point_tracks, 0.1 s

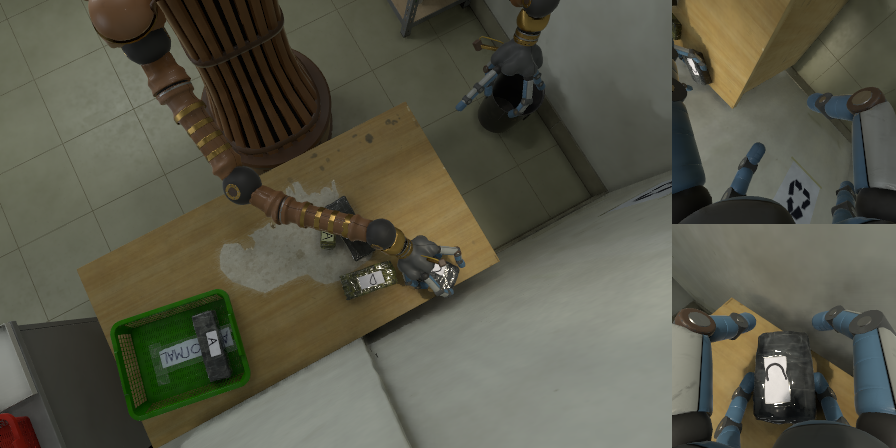R 321 149 1272, 72 43 55, -69 53 49, 113, tips 0 -61 179, 61 0 179, 1 72 180, -71 -1 180. L 473 -353 1218, -4 63 78, -41 -72 56, 87, tips 0 54 179, 146 0 157, 0 -53 179, -144 0 160. Camera 2082, -1 -15 -99
0: (417.4, 257.0, 1.206)
1: (460.5, 261.7, 1.239)
2: (424.2, 282.8, 1.305)
3: (0.000, -0.061, 0.179)
4: (0.061, 0.000, 0.179)
5: (0.001, 0.072, 0.180)
6: (-0.071, -0.001, 0.180)
10: (515.0, 61.3, 1.125)
11: (488.1, 89.8, 1.248)
12: (511.7, 110.6, 1.187)
13: (0.000, 0.054, 0.179)
14: (0.146, 0.000, 0.157)
15: (0.000, -0.053, 0.179)
16: (-0.144, 0.000, 0.160)

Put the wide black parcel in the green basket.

0: (417.3, 257.3, 1.206)
1: (458.1, 263.3, 1.242)
2: (426.1, 281.8, 1.300)
3: (0.000, -0.062, 0.179)
4: (0.062, 0.000, 0.179)
5: (-0.010, 0.052, 0.177)
6: (-0.052, 0.007, 0.177)
10: (515.0, 61.2, 1.124)
11: (488.1, 89.8, 1.248)
12: (511.7, 110.6, 1.187)
16: (-0.146, 0.000, 0.157)
